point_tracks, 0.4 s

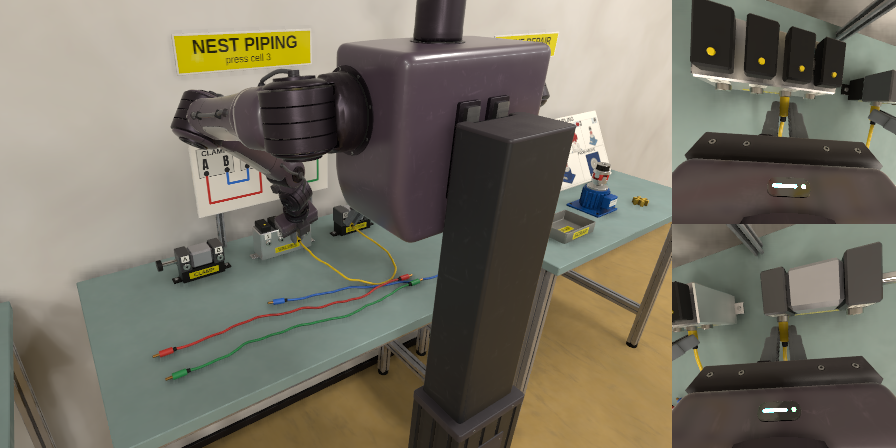R 47 -8 1412, -44 66 61, 81 0 58, 12. L -113 37 1320, -6 54 84, 82 -46 35, 12. Base. Camera 702, 1 -89 -46
0: (368.8, 193.2, 1.339)
1: (346.0, 220.4, 1.403)
2: (354.3, 220.4, 1.422)
10: (295.3, 212.8, 1.219)
11: (300.7, 233.3, 1.325)
12: (291.3, 238.5, 1.314)
base: (0.000, 0.000, 0.000)

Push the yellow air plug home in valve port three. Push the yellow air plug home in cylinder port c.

0: (369.2, 193.0, 1.337)
1: (344.3, 220.3, 1.397)
2: (356.5, 220.3, 1.424)
10: (295.6, 212.6, 1.217)
11: (303.2, 231.9, 1.326)
12: (289.3, 239.6, 1.310)
